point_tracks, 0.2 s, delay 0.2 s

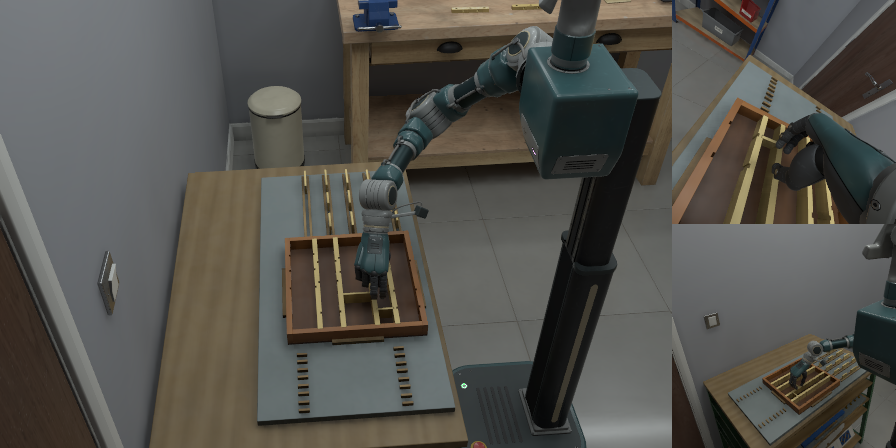R 101 151 1705, 2 78 63, -13 62 -77, 22, tips 15 29 124, 24 65 125, 6 65 125, -10 41 64, -22 40 57. Base. Camera 2147, -2 -75 -66
0: (379.2, 248.7, 1.630)
1: (378.9, 281.2, 1.721)
2: (377.4, 293.5, 1.689)
3: (0.015, 0.029, 0.124)
4: (0.024, 0.065, 0.125)
5: (0.006, 0.065, 0.125)
6: (-0.010, 0.041, 0.064)
7: (-0.022, 0.040, 0.057)
base: (0.000, 0.000, 0.000)

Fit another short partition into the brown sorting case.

0: (361.3, 220.2, 1.700)
1: (365.0, 253.4, 1.790)
2: (355.9, 263.0, 1.763)
4: (0.024, 0.066, 0.125)
6: (-0.010, 0.040, 0.065)
7: (-0.021, 0.039, 0.059)
